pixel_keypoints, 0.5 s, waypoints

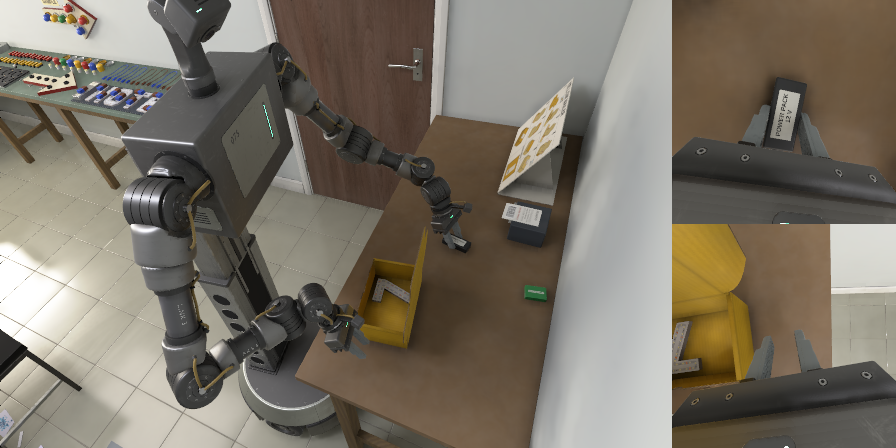R 70 325 1117, 58 66 48, -25 70 -67, 30. L 407 57 1449, 43 78 46, -62 63 -48, 39. Base. Camera 1944, -13 -67 -73

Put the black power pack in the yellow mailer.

L601471482609520484617506479 B500500500
